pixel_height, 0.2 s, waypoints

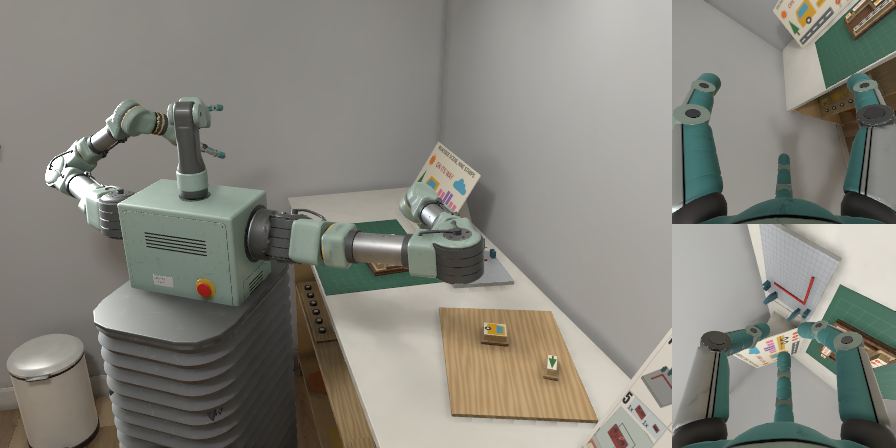R 287 686 1489, 44 63 64, -90 34 28, 38, tips 0 -27 147, 23 13 147, -23 14 147. L -359 481 1727, 74 37 56, 40 43 -81, 142, tips 0 82 147, 71 -41 147, -71 -41 147. Base. Camera 846, -1 40 92, 100 1 0

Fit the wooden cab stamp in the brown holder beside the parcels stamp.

R468246155480496485500t500500500i500500500m500500500 L211135365 B500500500
